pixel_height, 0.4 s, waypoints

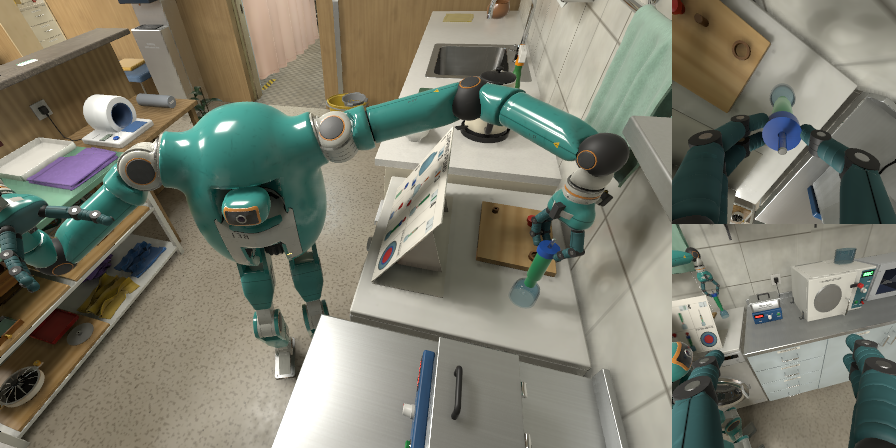R -493 405 390, 83 37 -41, -47 6 -88, 126, tips 0 -75 146, 12 74 147, -12 74 147. L 426 582 491, 0 100 -1, 23 -1 -97, 32, tips 0 24 145, 12 -24 146, -12 -25 146. Base. Camera 777, -5 70 72, 100 7 0

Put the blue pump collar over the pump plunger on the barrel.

R067247372 L548249189501603500486t500480493i500514496m500516496 B500500500
